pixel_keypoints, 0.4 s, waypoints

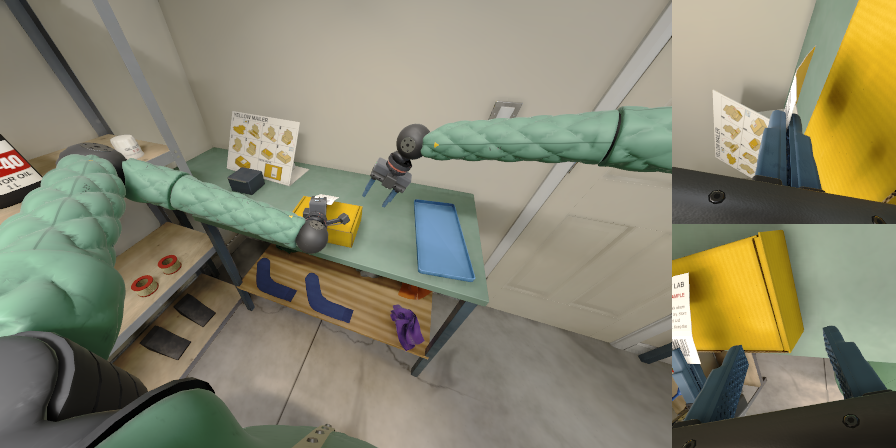R 129 -85 730, -36 62 70, 89 46 5, 63. L -47 -76 770, 8 -53 85, -5 85 53, 0. Base. Head 17 41. Camera 1449, 0 -74 -67

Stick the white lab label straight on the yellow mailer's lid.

R558416499 L485501510490476505490472512 B500500500
